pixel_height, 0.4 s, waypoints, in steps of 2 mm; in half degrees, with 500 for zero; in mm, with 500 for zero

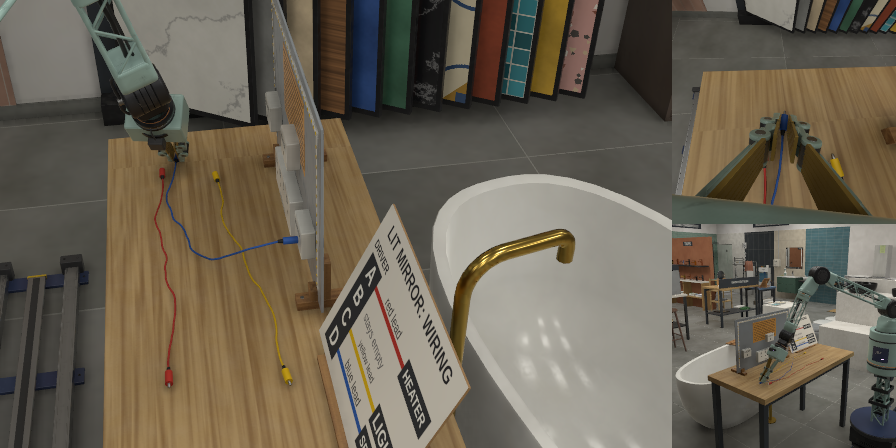R -363 1130 1756, 2 80 60, 100 0 -3, 13. Camera 1951, 0 61 80, 100 -1 0

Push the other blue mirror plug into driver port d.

R179149433488517506487
